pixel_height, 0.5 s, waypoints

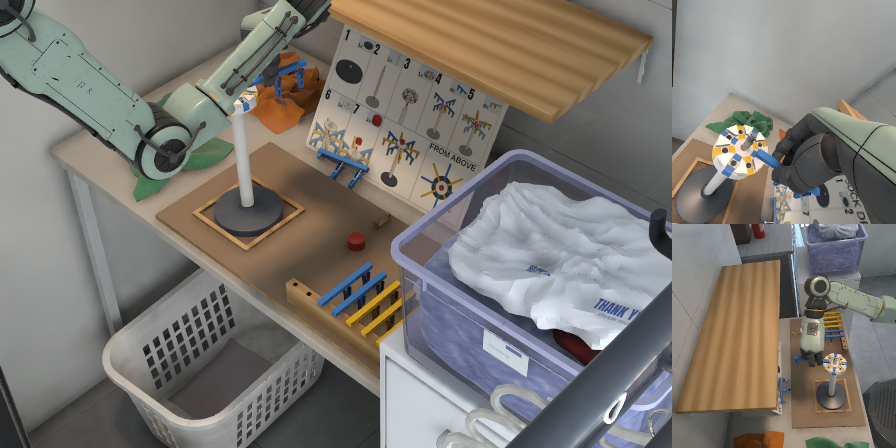R -167 1114 1621, -3 100 7, -53 -7 84, 6, tips 20 41 149, 32 66 150, 9 67 150, -13 51 67. Camera 1437, -2 68 73, 100 3 0

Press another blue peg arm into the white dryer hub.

R265078310501501499494t507534486i495482492m498486492r500500500
